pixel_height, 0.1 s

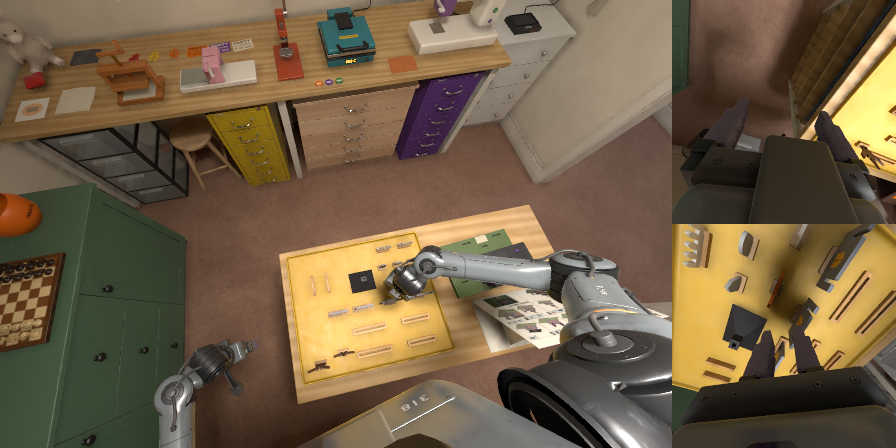R 206 904 104, 0 100 0, 76 0 -65, 28. L -309 893 -98, 0 100 0, 89 0 45, 93. Base. Head -23 69. Camera 1051, 0 93 36, 100 0 0

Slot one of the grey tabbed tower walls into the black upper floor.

R400289145500519500500 L239352158500500500500 B500500500
